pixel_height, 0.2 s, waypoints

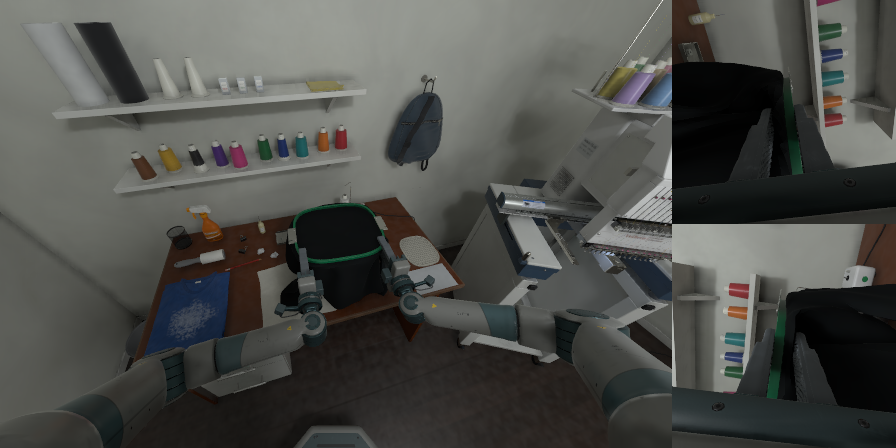R 162 619 560, -21 3 98, 0 100 -3, 22. L -114 620 503, -21 3 98, 0 -100 3, 25. Base. Head 0 43. Camera 868, 0 68 73, 100 0 0

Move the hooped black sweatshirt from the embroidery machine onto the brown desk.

R379255182499498500478 L305269182500498500475 B500500500
